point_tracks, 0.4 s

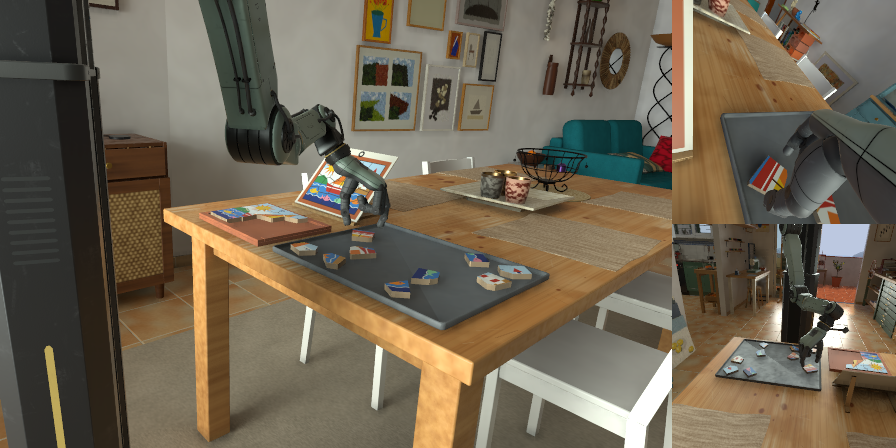R 70 -10 1217, -4 96 28, 99 8 -13, 41, tips 19 15 149, 19 97 150, 8 53 90, -13 48 80. Base. Camera 371, 5 -96 -27
0: (366.4, 171.1, 1.184)
1: (351.2, 218.2, 1.221)
2: (375.6, 220.2, 1.213)
3: (0.019, 0.015, 0.149)
4: (0.019, 0.097, 0.150)
5: (0.008, 0.053, 0.090)
6: (-0.013, 0.048, 0.080)
base: (0.000, 0.000, 0.000)

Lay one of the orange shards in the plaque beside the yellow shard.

0: (366.4, 179.2, 1.191)
1: (350.9, 225.7, 1.227)
2: (375.0, 227.9, 1.220)
5: (0.008, 0.053, 0.089)
